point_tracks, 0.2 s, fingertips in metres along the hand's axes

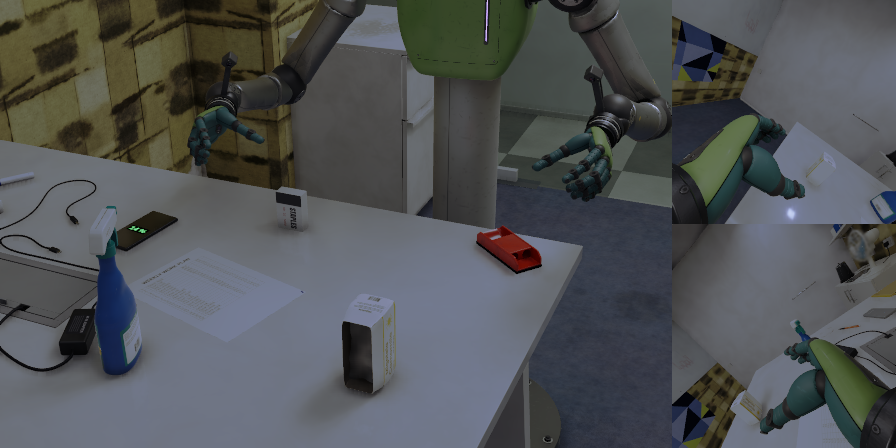R -194 -152 1852, 60 51 -62, -78 18 -60, 96, tips 15 -12 123, 21 106 124, 4 106 125, -13 107 122, -28 104 102. L 375 -88 1697, -86 49 -16, -34 -32 89, 83, tips 15 0 125, 21 -97 126, 4 -99 125, -13 -99 122, -28 -99 105. Camera 984, -4 -89 -46
0: (198.5, 113.4, 1.926)
1: (256.8, 137.9, 1.887)
2: (204.8, 146.0, 1.817)
3 thumb: (0.015, -0.012, 0.123)
4 index: (0.021, 0.106, 0.124)
5 middle: (0.004, 0.106, 0.125)
6 ring: (-0.013, 0.107, 0.122)
7 little: (-0.028, 0.104, 0.102)
10: (611.0, 138.5, 1.715)
11: (538.2, 163.7, 1.742)
12: (570.3, 179.9, 1.651)
13 thumb: (0.015, 0.000, 0.125)
14 index: (0.021, -0.097, 0.126)
15 middle: (0.004, -0.099, 0.125)
16 ring: (-0.013, -0.099, 0.122)
17 little: (-0.028, -0.099, 0.105)

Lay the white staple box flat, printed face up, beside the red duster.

0: (187.2, 107.8, 1.930)
1: (245.2, 132.2, 1.891)
2: (192.8, 139.9, 1.821)
10: (592.2, 137.4, 1.730)
11: (523.4, 166.6, 1.762)
12: (545.6, 176.0, 1.676)
13 thumb: (0.015, -0.013, 0.125)
14 index: (0.021, -0.089, 0.126)
15 middle: (0.004, -0.094, 0.125)
16 ring: (-0.013, -0.095, 0.122)
17 little: (-0.028, -0.096, 0.107)
